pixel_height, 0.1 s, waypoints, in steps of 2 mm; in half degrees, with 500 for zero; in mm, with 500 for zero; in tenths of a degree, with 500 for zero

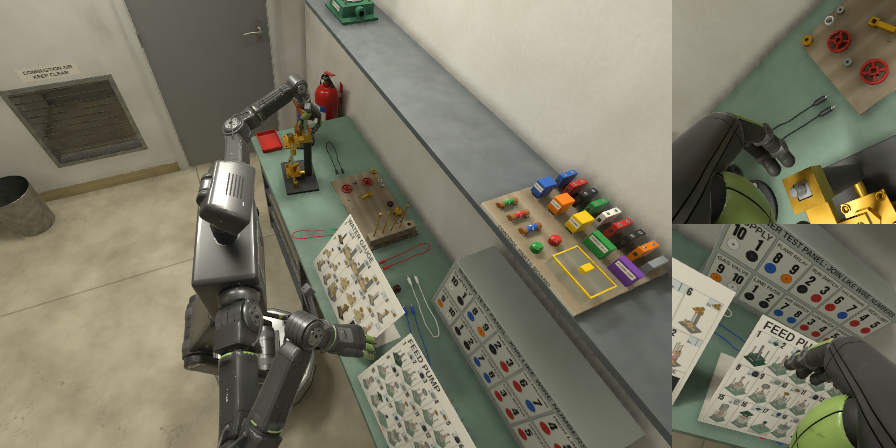R 64 908 294, 0 100 -1, 99 1 17, 96, tips 15 -12 123, 21 106 124, 4 106 125, -13 107 122, -28 104 102. L -85 991 1271, -33 94 -4, -87 -32 -37, 48, tips 15 -15 124, 24 -78 125, 6 -78 125, -10 -40 66, -21 -39 59. Base. Camera 2114, 3 80 60, 100 -4 0

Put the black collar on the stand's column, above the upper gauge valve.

R345345603501501500500t500500500 L307127561500500500501t500500500i500500500m500500500r500500499l501500499 B500500500
